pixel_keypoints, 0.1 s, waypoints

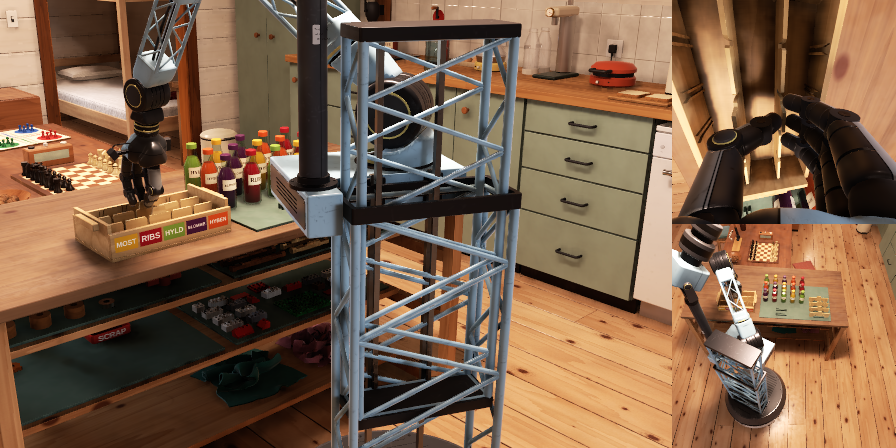R -482 -68 1938, -13 87 47, -65 -44 63, 3, tips 0 -15 175, 30 6 176, 0 12 179, -30 6 176. Base. Camera 1464, 0 -95 -33

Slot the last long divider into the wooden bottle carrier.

R324364503325433500319426504t500493500i500510501m500508499r500510501 B500500499
